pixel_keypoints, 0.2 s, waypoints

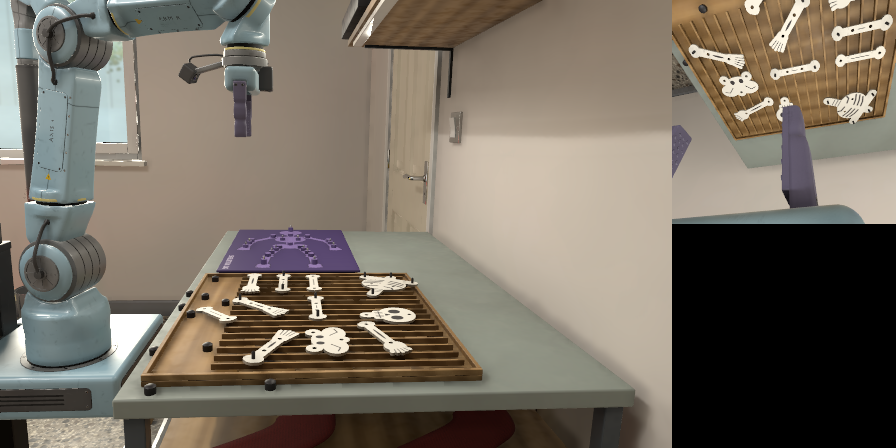R -143 -151 809, -2 98 18, -8 -18 98, 72. Base. Camera 1173, 2 -98 -18

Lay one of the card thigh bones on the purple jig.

R409239503406357503412357503 B500537500
